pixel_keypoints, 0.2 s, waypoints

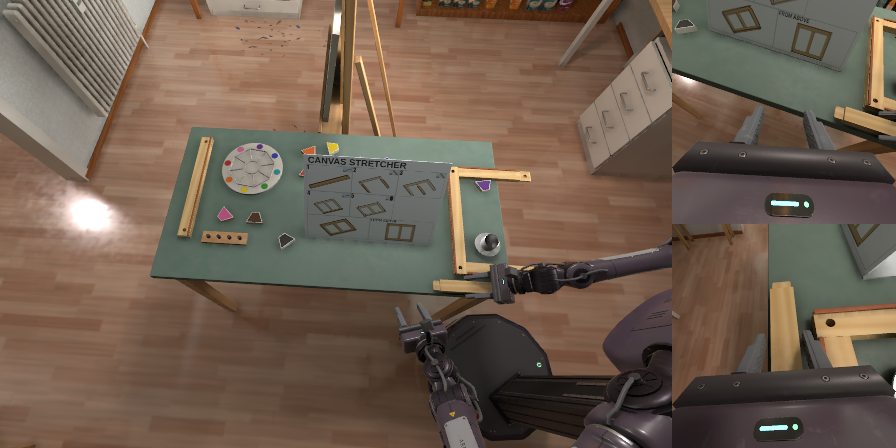R 417 197 1083, -78 21 60, 6 -92 40, 47. L 202 238 956, -17 -46 87, 98 -20 8, 52. Base. Camera 1089, 0 -40 -92

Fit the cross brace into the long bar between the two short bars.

R672586500631599507631586492 L589676499 B500500500
